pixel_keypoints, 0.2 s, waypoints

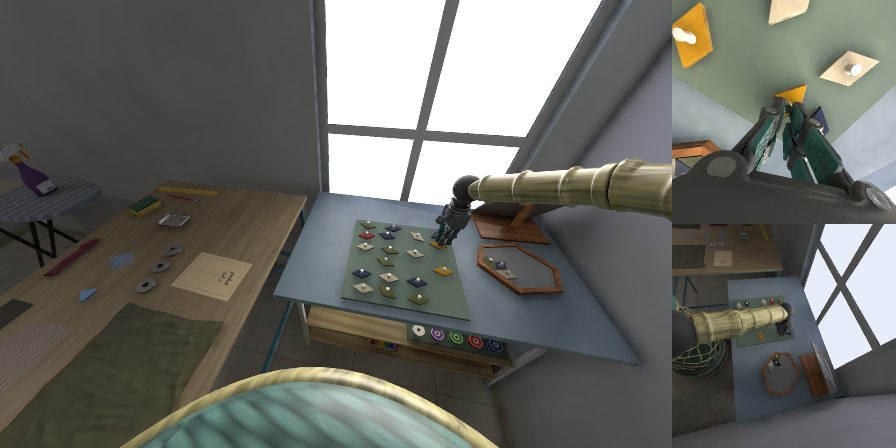R 416 60 872, -1 74 67, -14 -66 74, 10. Camera 669, 0 -75 -67

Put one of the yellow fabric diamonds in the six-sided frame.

R620481484610520490607515481
